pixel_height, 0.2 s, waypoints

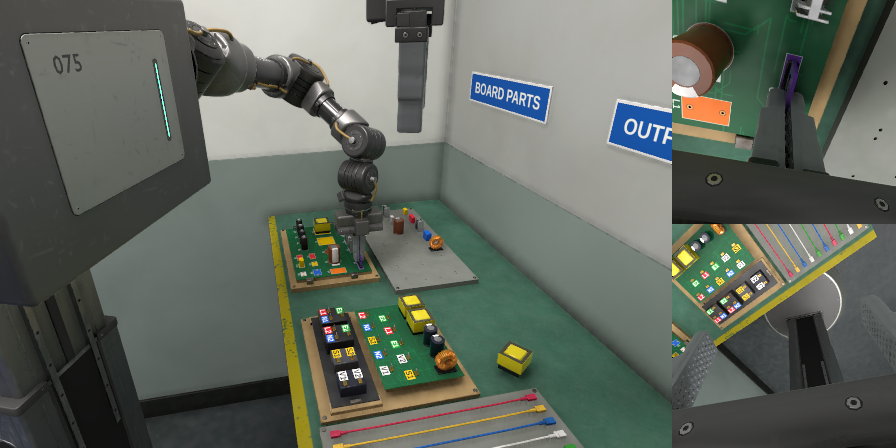R 74 76 440, 0 100 0, -20 0 -98, 110. L 42 528 957, 0 100 0, 98 0 19, 2. Base. Camera 564, -1 42 91, 100 3 0

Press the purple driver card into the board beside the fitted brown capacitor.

R413105489 L358255034500500500511 B500500500
